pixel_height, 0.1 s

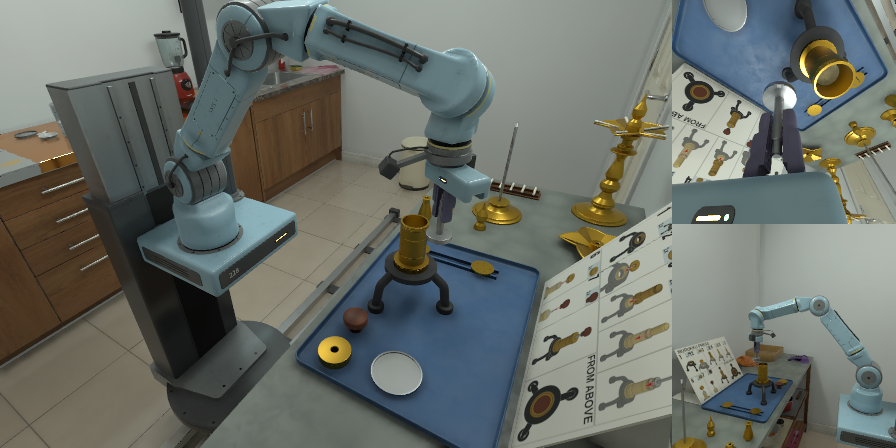R 164 305 531, 1 100 1, -37 0 93, 11. Base. Camera 552, -1 52 85, 100 3 0

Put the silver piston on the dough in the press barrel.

R424192259501487500489 B500500500
